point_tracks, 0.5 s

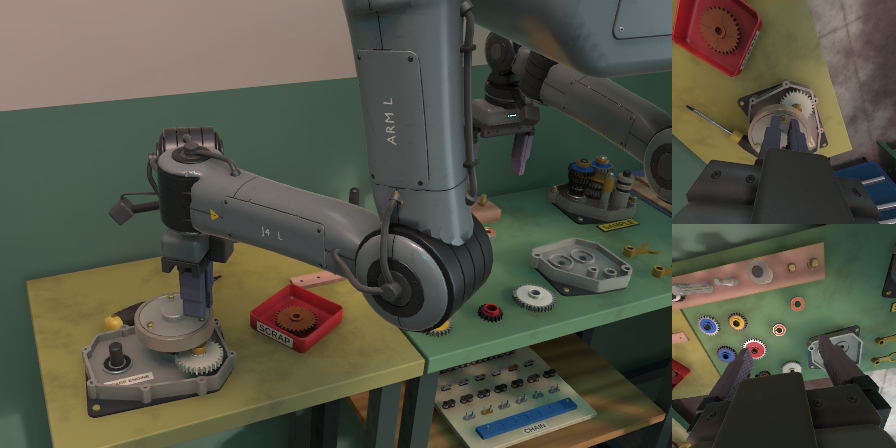R 263 -91 1249, -5 87 50, 91 -16 38, 94. L -180 103 965, -5 86 50, -22 48 -85, 14. Base. Camera 682, 5 -87 -50
0: (502.9, 101.6, 1.189)
1: (462.5, 173.5, 1.227)
2: (518.5, 164.6, 1.271)
10: (192.8, 222.0, 0.905)
11: (192.0, 309.1, 0.950)
12: (201.7, 294.4, 0.979)
base: (0.000, 0.000, 0.000)

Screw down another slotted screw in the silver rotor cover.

0: (502.9, 101.6, 1.189)
1: (462.5, 173.5, 1.227)
2: (518.5, 164.5, 1.270)
10: (181.2, 223.4, 0.901)
11: (194.4, 308.7, 0.952)
12: (177.2, 298.0, 0.970)
